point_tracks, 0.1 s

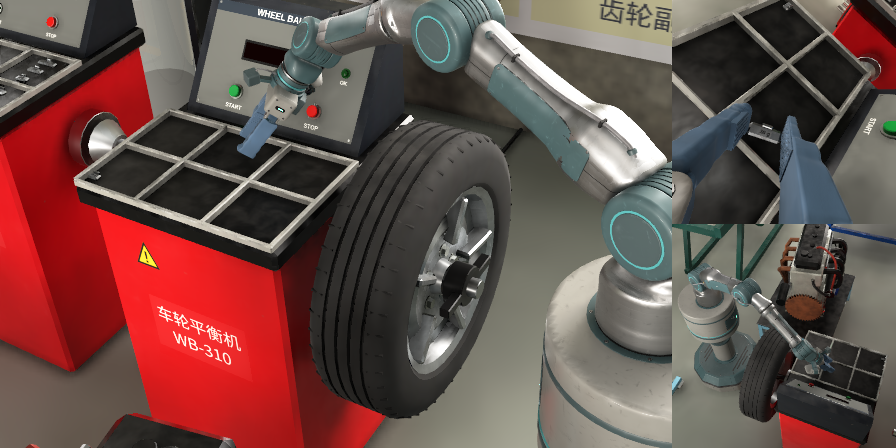R -165 -170 1898, -54 61 58, 5 -67 74, 41. Camera 1833, -7 -79 -61
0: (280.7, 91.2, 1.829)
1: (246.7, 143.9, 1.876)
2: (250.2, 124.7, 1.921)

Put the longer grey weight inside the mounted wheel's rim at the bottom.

0: (296.1, 83.7, 1.801)
1: (260.3, 136.5, 1.844)
2: (261.9, 122.7, 1.881)
